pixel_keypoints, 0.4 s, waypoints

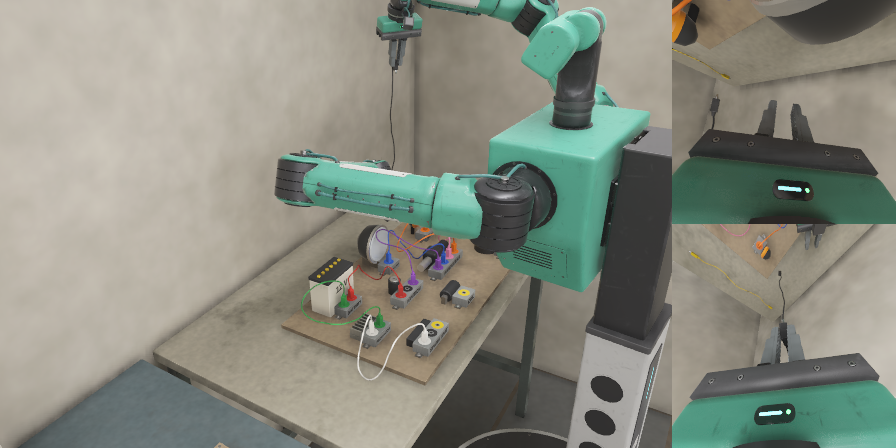R 163 -445 1571, -2 74 67, -95 18 -24, 11. L 78 -68 1696, -18 25 95, -96 18 -23, 22. Base. Camera 1740, -6 -89 -46

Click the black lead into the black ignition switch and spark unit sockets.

R563191500562255499555257501 L538442503519465502539460504 B500500500
